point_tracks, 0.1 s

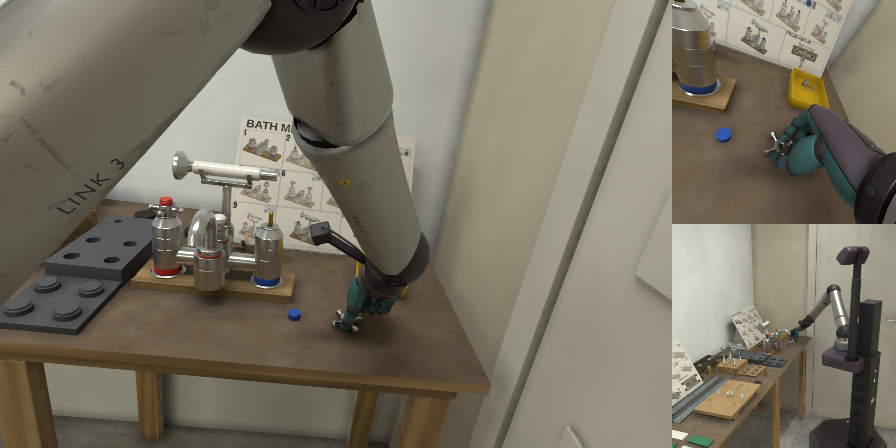R 22 159 680, -35 82 45, 30 -35 89, 9, tips 15 29 124, 16 62 125, 6 44 72, -10 41 64, -21 39 58. Base. Camera 407, 12 -92 -36
0: (376.7, 261.7, 0.627)
1: (345.9, 322.4, 0.668)
2: (350.5, 312.9, 0.693)
3: (0.015, 0.029, 0.124)
4: (0.016, 0.062, 0.125)
5: (0.006, 0.044, 0.072)
6: (-0.010, 0.041, 0.064)
7: (-0.021, 0.039, 0.058)
base: (0.000, 0.000, 0.000)

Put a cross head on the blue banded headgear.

0: (378.0, 250.6, 0.621)
1: (347.6, 311.1, 0.665)
2: (350.8, 304.6, 0.683)
3: (0.016, 0.037, 0.122)
4: (0.017, 0.054, 0.123)
5: (0.006, 0.044, 0.069)
6: (-0.010, 0.041, 0.061)
7: (-0.020, 0.039, 0.056)
